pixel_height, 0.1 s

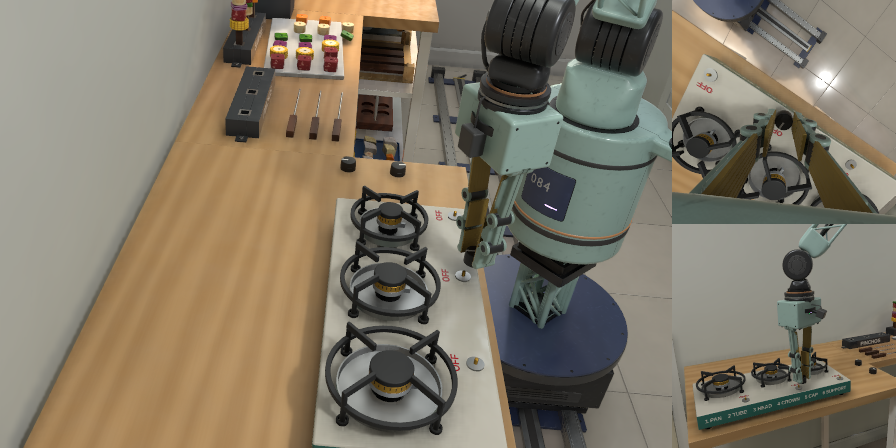R 256 627 829, 0 100 0, 39 0 -92, 29. Base. Camera 743, 4 59 81, 100 -7 0

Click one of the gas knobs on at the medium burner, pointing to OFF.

R471248112500500500492 B500500500
